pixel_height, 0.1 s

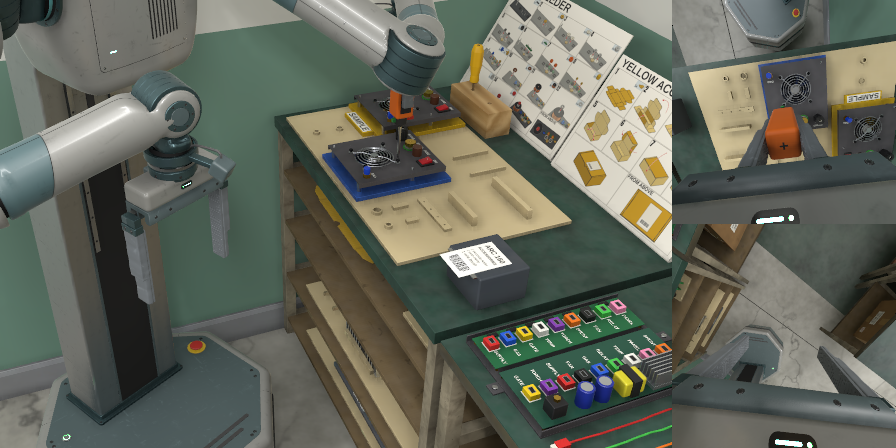R -207 728 940, 0 100 0, -64 0 -77, 128. L 155 811 1671, 0 100 0, -38 0 92, 42. Base. Camera 1027, 1 57 82, 100 -1 0

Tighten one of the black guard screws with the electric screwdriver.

R184268300500500500500 L401099209500500500490 B500500500
